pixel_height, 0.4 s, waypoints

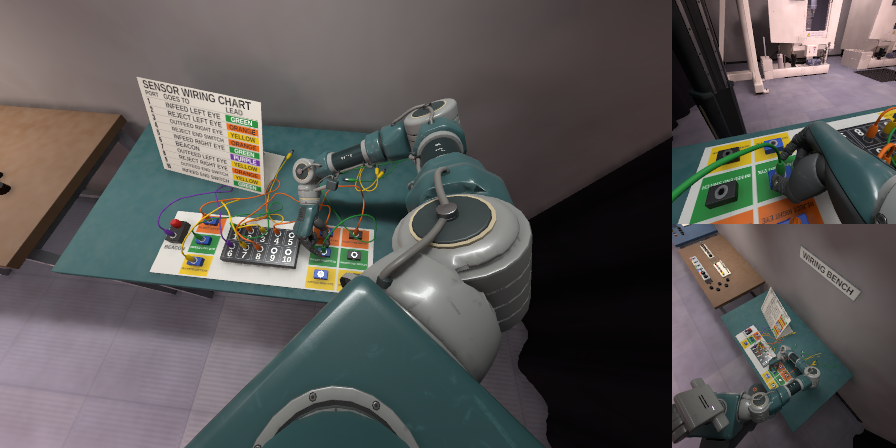R -41 638 233, 45 79 -41, -62 -6 -78, 12, tips 15 28 124, 15 66 126, 7 43 71, -10 40 62, -22 40 58. Base. Head -44 64. Camera 695, 0 90 44, 100 0 0

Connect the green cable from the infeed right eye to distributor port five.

R320244064501501501499t500500500i500500500m500500504r500501504l500500502 B500500500 E500500
